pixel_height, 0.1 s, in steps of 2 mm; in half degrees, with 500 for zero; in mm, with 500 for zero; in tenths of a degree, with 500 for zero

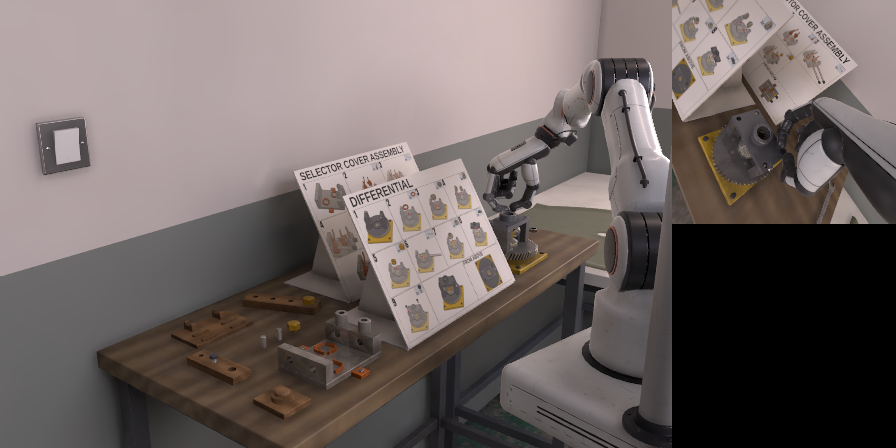R 419 494 1683, 0 100 0, -99 0 17, 0, tips 13 55 155, 35 75 157, 9 63 99, -14 59 89, -31 57 80. Base. Camera 1457, 0 29 96, 100 2 0

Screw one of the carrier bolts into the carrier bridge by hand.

R508213481t507504498i498497498m500500499l500500500 B500500500
